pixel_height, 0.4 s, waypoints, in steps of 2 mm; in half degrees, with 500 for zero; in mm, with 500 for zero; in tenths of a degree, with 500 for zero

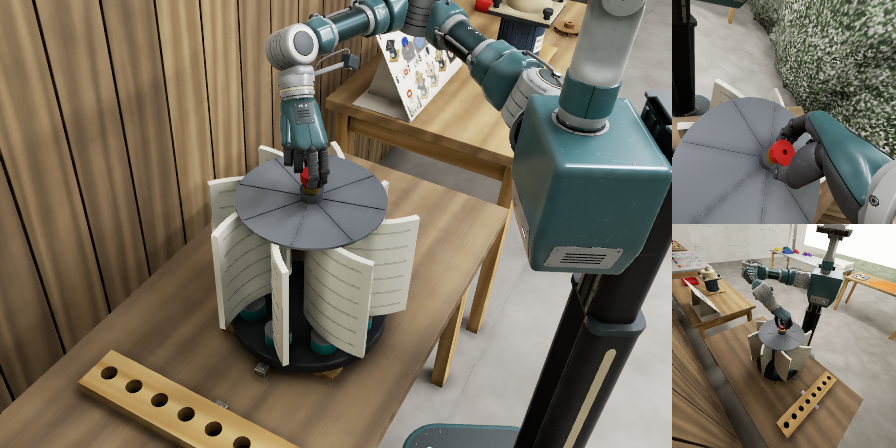R -11 733 1004, 1 100 1, 25 0 -97, 31, tips 14 24 124, 25 70 125, 6 71 125, -10 41 63, -21 39 57. Base. Camera 1801, 3 64 76, 100 -4 0

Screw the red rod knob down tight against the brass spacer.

R310173534500588501484t503523493i498488497m500487496r500500496l500500497 B500500500
